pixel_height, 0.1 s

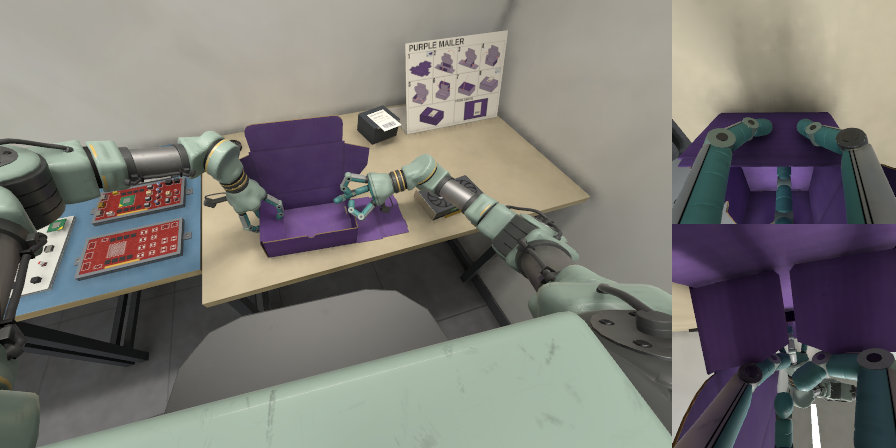R 9 540 453, -94 31 -13, -9 -59 -80, 9, tips 0 0 147, 16 9 108, -17 9 108. L -202 575 411, 17 98 3, -64 8 76, 46, tips 0 26 147, 22 -12 147, -37 -21 147. Base. Head -13 55. Camera 628, 0 82 57, 100 0 0

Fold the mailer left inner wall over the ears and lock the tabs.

R338201082500500501504t500496502i503500501m500500500 L263219053500500500481t500489498i489504499m507504500 B500500500 E501500
